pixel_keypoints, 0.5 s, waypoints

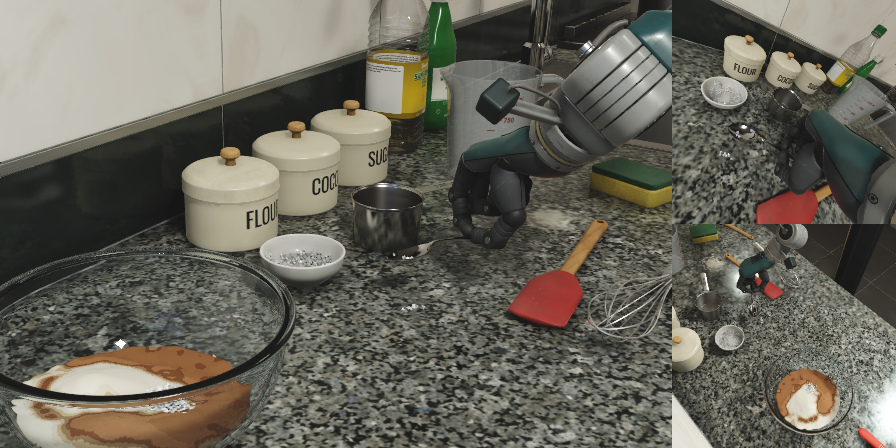R 132 18 863, -22 89 39, -39 -45 81, 0, tips 18 37 106, 19 53 108, 6 45 63, -10 43 56, -22 42 51. Camera 391, 2 -92 -38

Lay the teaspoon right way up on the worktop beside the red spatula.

R630338494611516505603501505t501505498i501495497m500500500r500500500l500500500
